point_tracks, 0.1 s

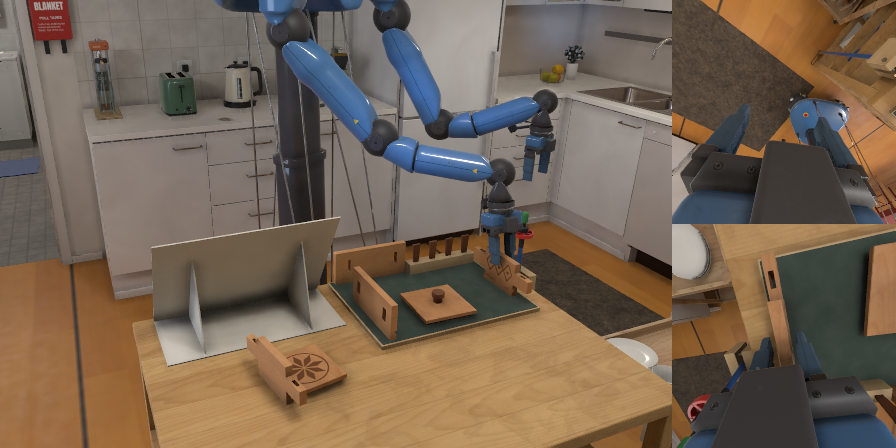R 432 89 1622, 8 97 21, -92 16 -36, 34. L 627 -161 1964, 0 92 39, -68 29 -68, 94. Base. Camera 809, 1 -92 -39
0: (500.3, 212.1, 1.597)
1: (510.1, 255.5, 1.632)
2: (492.9, 259.2, 1.612)
10: (539.4, 134.6, 1.917)
11: (525.9, 176.1, 1.925)
12: (542.6, 167.7, 2.002)
base: (0.000, 0.000, 0.000)

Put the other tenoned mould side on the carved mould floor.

0: (500.2, 212.0, 1.597)
1: (504.7, 256.5, 1.626)
2: (498.2, 257.9, 1.618)
10: (539.3, 134.6, 1.917)
11: (525.9, 176.1, 1.925)
12: (542.6, 167.7, 2.002)
